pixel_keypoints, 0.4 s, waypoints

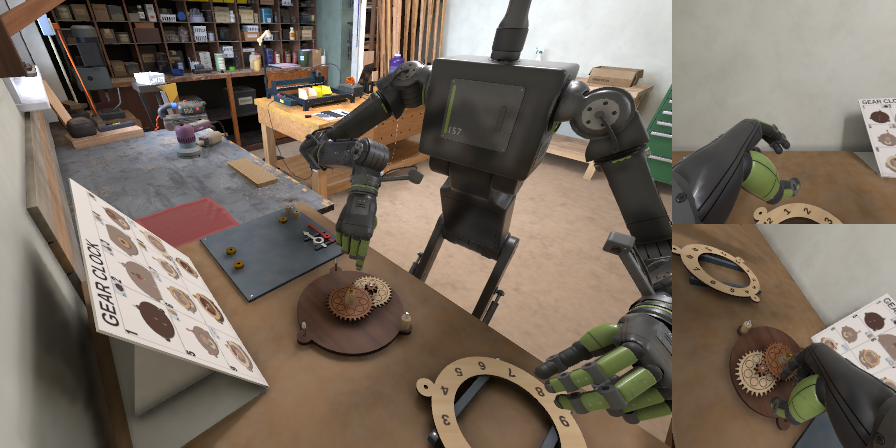R 56 75 684, -3 85 52, -25 50 -83, 17, tips 15 25 124, 15 69 126, 7 43 74, -10 40 66, -22 39 59. L 251 179 358, -82 52 24, 33 8 94, 45, tips 15 -17 124, 24 -77 125, 7 -77 125, -10 -40 66, -21 -39 60. Base. Camera 1362, 2 -84 -54

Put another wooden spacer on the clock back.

R486433669488493650485502663t500500500i500500500m500501500r500500500l500500500 L827663500708716495725747507t500500500i500501500m500500500r500500500l500500501 B500500500
